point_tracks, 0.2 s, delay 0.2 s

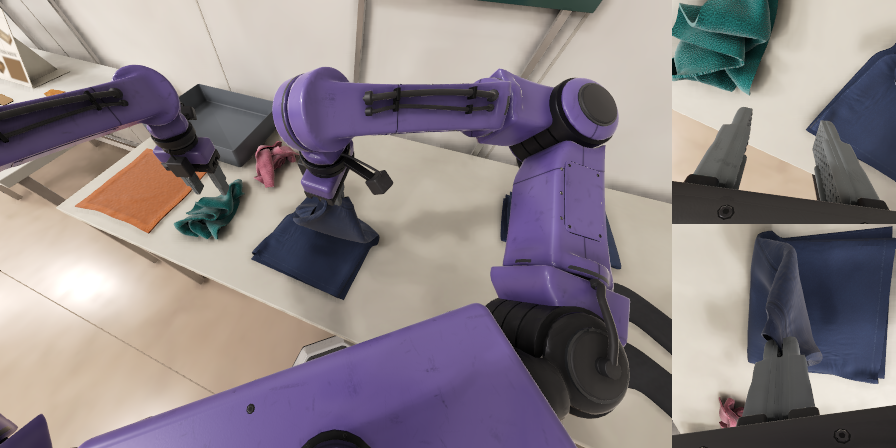R -1 -54 448, 10 33 94, -38 89 -27, 2. L -294 -86 534, 0 54 84, 100 4 -3, 51. Base. Head -17 57. Camera 1415, 0 -54 -84
0: (326.3, 159.9, 0.336)
1: (336.7, 190.9, 0.451)
2: (332.5, 200.4, 0.445)
10: (180.7, 143.8, 0.433)
11: (224.8, 186.9, 0.533)
12: (194.9, 185.7, 0.535)
base: (0.000, 0.000, 0.000)
head: (-0.299, 1.000)

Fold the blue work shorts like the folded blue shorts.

0: (341.7, 125.0, 0.348)
1: (348.0, 164.1, 0.464)
2: (344.4, 172.2, 0.458)
10: (180.8, 143.7, 0.433)
11: (224.9, 186.9, 0.533)
12: (195.0, 185.7, 0.535)
